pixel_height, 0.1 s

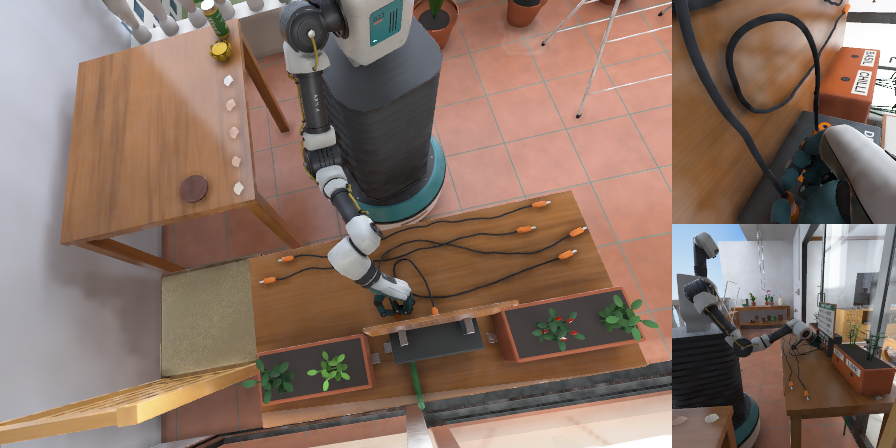R -10 976 85, 4 63 -77, 98 14 16, 2, tips 18 33 106, 19 58 108, 6 43 74, -10 40 65, -22 39 59. Base. Camera 1020, -16 93 33, 99 17 0

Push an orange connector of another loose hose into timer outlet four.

R396316044500500500498t503525483i506476480m500500498r500500497l501500498 B500500500
